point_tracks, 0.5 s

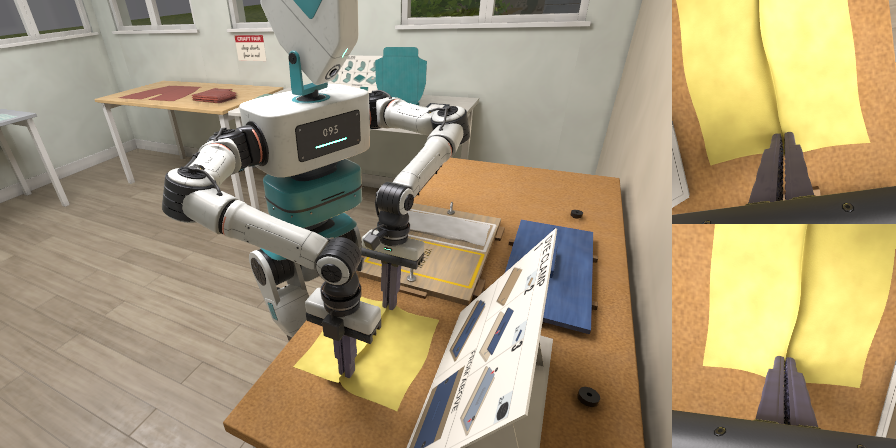R 21 280 806, 6 85 52, 87 21 -45, 2. L 125 182 963, 1 91 42, -87 -20 46, 4. Base. Camera 679, -6 -86 -50
0: (342.5, 322.1, 0.744)
1: (340.8, 365.0, 0.811)
2: (350.9, 369.1, 0.801)
10: (391.0, 256.2, 0.912)
11: (383.9, 299.8, 0.968)
12: (393.5, 302.7, 0.957)
base: (0.000, 0.000, 0.000)

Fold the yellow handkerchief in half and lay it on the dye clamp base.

0: (339.7, 270.6, 0.687)
1: (337.4, 321.1, 0.755)
2: (349.7, 325.6, 0.744)
10: (392.1, 210.7, 0.855)
11: (385.2, 259.9, 0.910)
12: (393.7, 262.2, 0.901)
